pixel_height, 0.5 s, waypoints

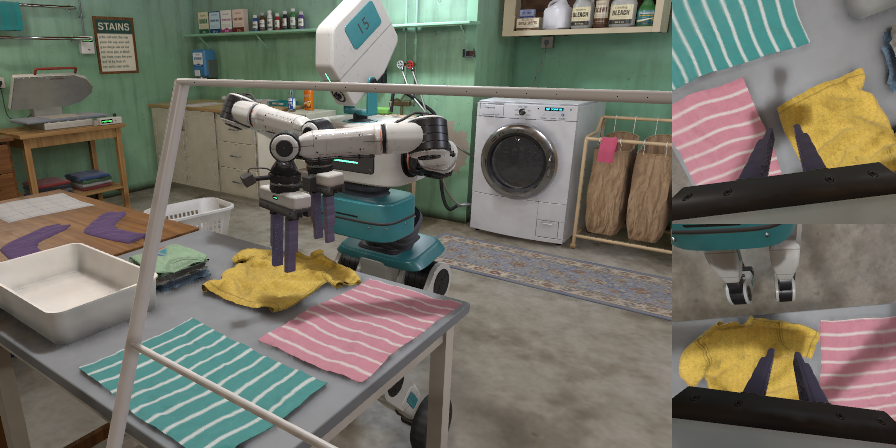R -36 440 1305, 4 100 -1, 63 -3 -78, 35. L -121 442 1122, -5 100 -3, -64 -1 77, 37. Base. Camera 553, 0 30 95, 100 1 0

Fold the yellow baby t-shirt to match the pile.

R342258067501461505497 L271287062498464499500 B500500500
